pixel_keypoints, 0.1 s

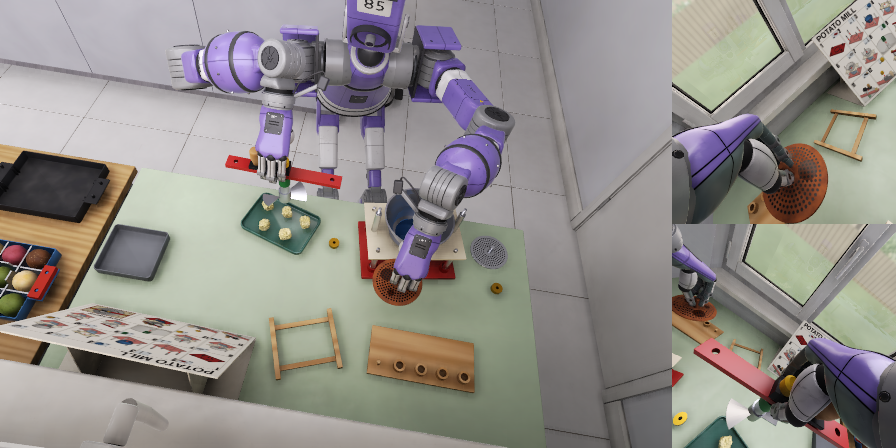R -116 -115 886, -7 53 85, -15 83 -53, 23, tips 15 26 124, 21 64 125, 4 64 125, -13 65 121. L 134 112 887, -7 53 85, 36 -78 52, 2, tips 15 -38 124, 21 -57 126, 4 -53 125, -13 -50 122. Base. Camera 1034, 7 -53 -85

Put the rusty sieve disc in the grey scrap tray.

R443357499446410494444425503t499519494i500488496m499494497r500498499 L574537500563572498561581501t502488496i500510496m500502499r500500500 B501498492
